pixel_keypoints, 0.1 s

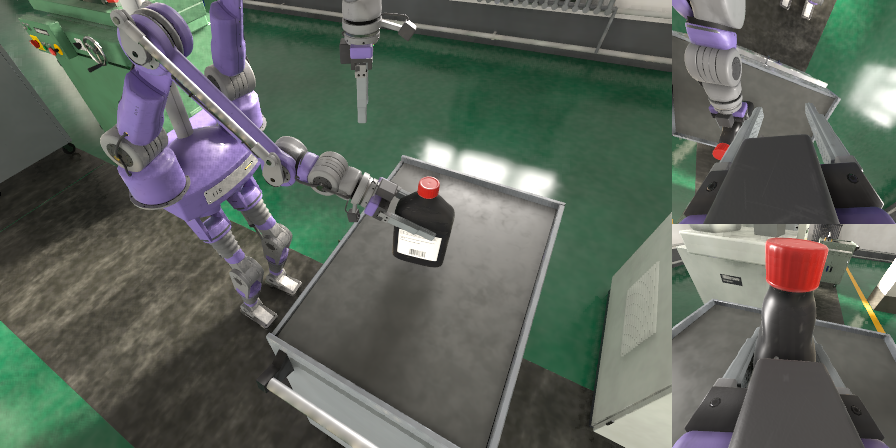R 199 -3 741, 90 43 -1, -35 72 -60, 57. L 57 -246 750, 7 66 75, 10 -75 66, 63. Camera 1542, -7 -66 -75

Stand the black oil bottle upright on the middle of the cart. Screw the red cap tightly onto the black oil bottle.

R552469502607488498602523507 L525236501527309501525340501
